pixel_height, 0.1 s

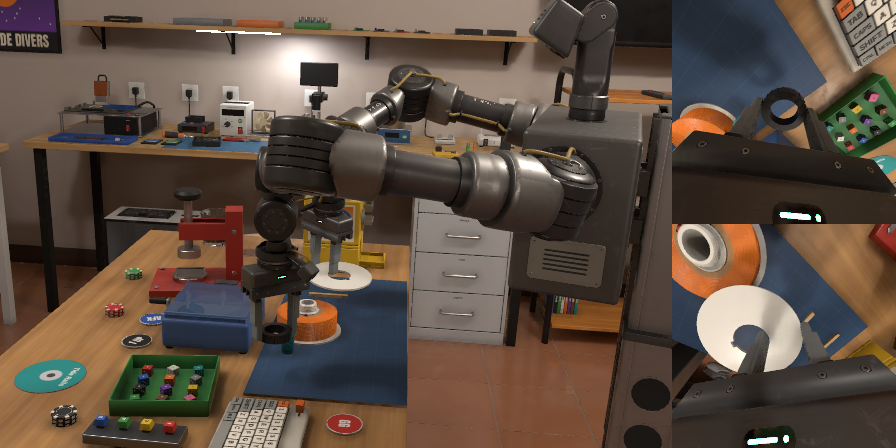R -8 538 1482, -4 100 7, -72 -8 69, 45. L -90 547 1167, 0 100 0, -85 0 -52, 57. Camera 643, 1 29 96, 100 -3 0

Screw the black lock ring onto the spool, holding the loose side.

R320265105501521500490 L274324102500483500489
